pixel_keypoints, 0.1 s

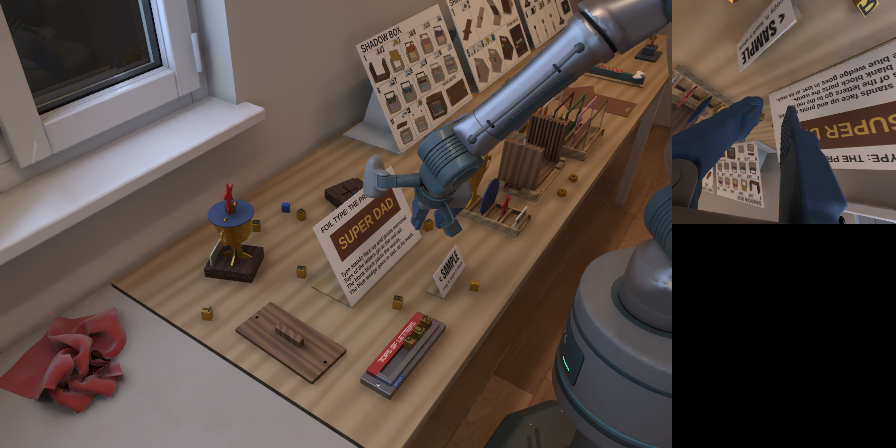R 159 -8 1105, -4 37 93, -100 4 -6, 28. Base. Camera 785, -1 -80 -60

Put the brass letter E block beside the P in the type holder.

R608429559595466555574472546 B500500500
